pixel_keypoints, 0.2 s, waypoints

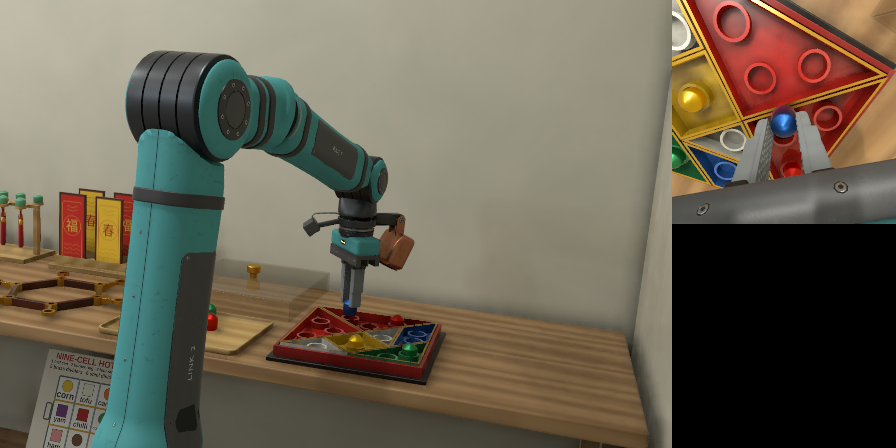R 27 137 1441, -7 98 18, -42 -19 89, 24. Camera 468, 7 -98 -18

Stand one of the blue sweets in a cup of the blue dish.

R588535491587635492576626489
